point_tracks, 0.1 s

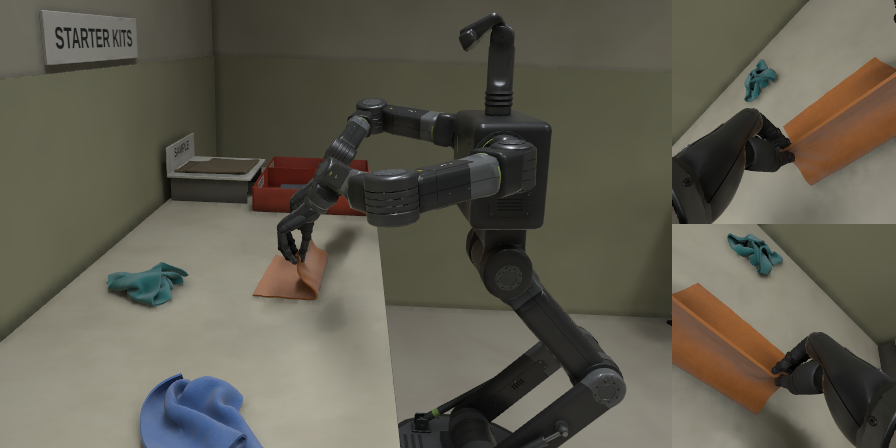R -81 11 1672, 6 96 28, -100 6 2, 0, tips 13 39 126, 26 50 125, 4 55 127, -13 47 122, -28 49 109. L -92 77 1450, 6 96 28, 99 -1 -15, 0, tips 15 -38 126, 22 -50 126, 4 -52 127, -12 -47 121, -28 -49 109. Base. Camera 602, 4 -96 -29
0: (302.1, 184.5, 1.638)
1: (309.1, 226.9, 1.672)
2: (301.8, 227.4, 1.672)
3: (0.013, 0.039, 0.126)
4: (0.026, 0.050, 0.125)
5: (0.004, 0.055, 0.127)
6: (-0.013, 0.047, 0.122)
7: (-0.028, 0.049, 0.109)
10: (292.5, 206.7, 1.416)
11: (300.4, 255.4, 1.449)
12: (292.1, 255.4, 1.452)
13: (0.015, -0.038, 0.126)
14: (0.022, -0.050, 0.126)
15: (0.004, -0.052, 0.127)
16: (-0.012, -0.047, 0.121)
17: (-0.028, -0.049, 0.109)
base: (0.000, 0.000, 0.000)

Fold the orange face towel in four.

0: (291.8, 188.8, 1.643)
1: (302.1, 230.5, 1.677)
2: (295.0, 231.4, 1.678)
3: (0.017, 0.066, 0.115)
4: (0.020, 0.037, 0.120)
5: (0.004, 0.045, 0.123)
6: (-0.013, 0.048, 0.122)
10: (279.6, 211.4, 1.423)
11: (291.1, 259.4, 1.453)
12: (283.0, 260.0, 1.456)
13: (0.017, -0.065, 0.115)
14: (0.020, -0.036, 0.120)
15: (0.005, -0.044, 0.123)
16: (-0.012, -0.047, 0.122)
